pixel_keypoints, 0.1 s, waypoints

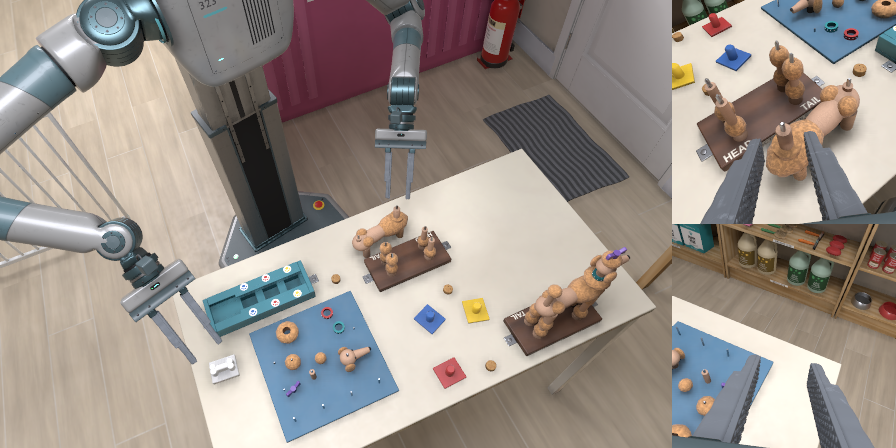R -255 237 983, 55 81 20, -76 58 -30, 46. L 162 -78 1333, -3 98 19, -99 -5 12, 40. Base. Camera 2018, -8 -54 -84

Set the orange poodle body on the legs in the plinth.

R330609500382665499353699499 L562402504 B501500500
